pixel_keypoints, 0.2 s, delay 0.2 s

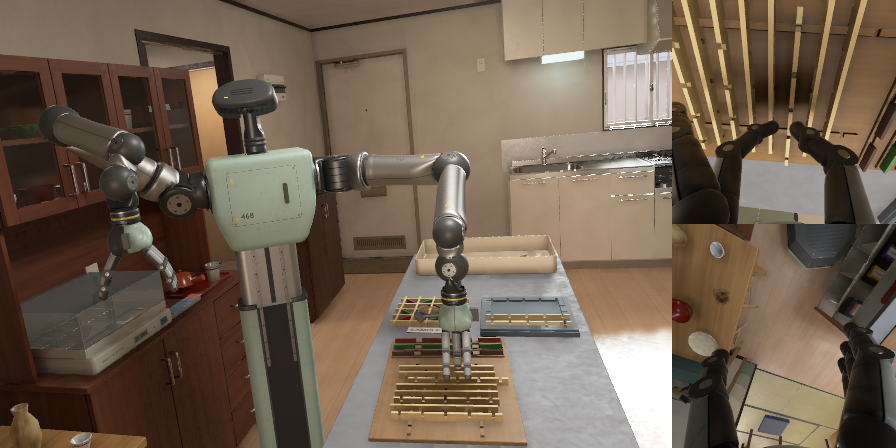R -435 140 1189, 11 97 20, 97 -15 20, 126, tips 0 -75 145, 23 74 147, 0 74 147, -23 74 147. L 293 327 1288, 10 98 16, 23 -17 96, 12, tips 0 16 145, 23 -102 129, 0 -14 146, -23 -103 129. Base. Camera 687, -11 -97 -20

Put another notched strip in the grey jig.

R294515500269602500337585500 L596658428600729429600737433t500500500i500500500m500500500r500500500 B500500500
